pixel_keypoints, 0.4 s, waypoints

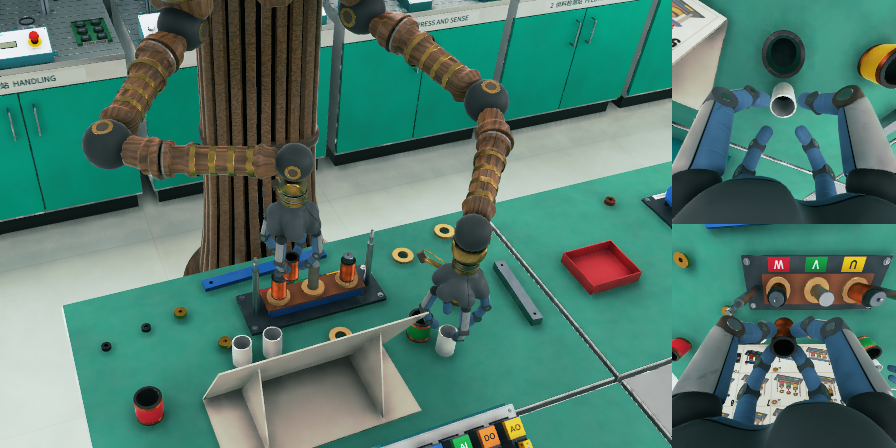R -104 84 1834, -6 76 65, 92 29 -25, 33, tips 0 -27 178, 26 0 178, 0 26 178, -26 0 178. L 275 231 1861, -6 75 66, -13 -66 74, 60, tips 0 40 178, 40 0 179, 0 -40 179, -39 0 179. Base. Camera 1478, 6 -76 -65

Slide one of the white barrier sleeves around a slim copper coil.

R482473538473526535487533537t500508496i487500494m500488494r513500494 L622591501610624502618664499t500500500i500500500m500500500r500500500 B500500500
